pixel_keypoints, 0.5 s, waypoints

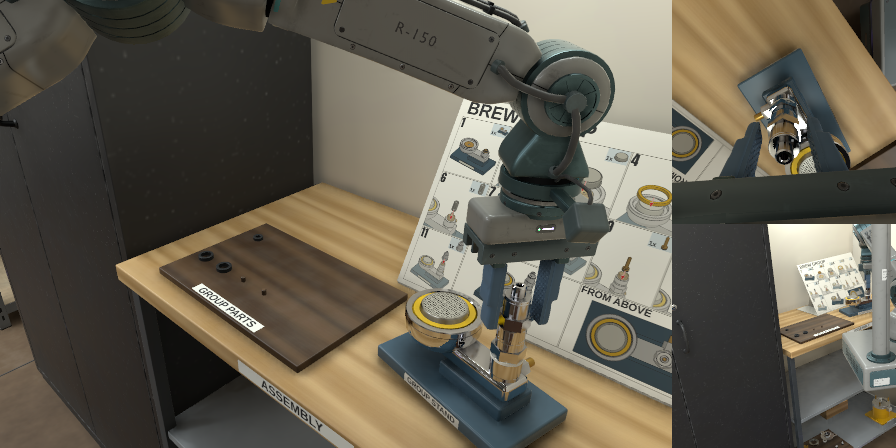R 180 88 548, 0 89 45, -99 7 -14, 43. Camera 468, 0 -89 -45

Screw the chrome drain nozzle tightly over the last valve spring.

R697468501694625500659634500
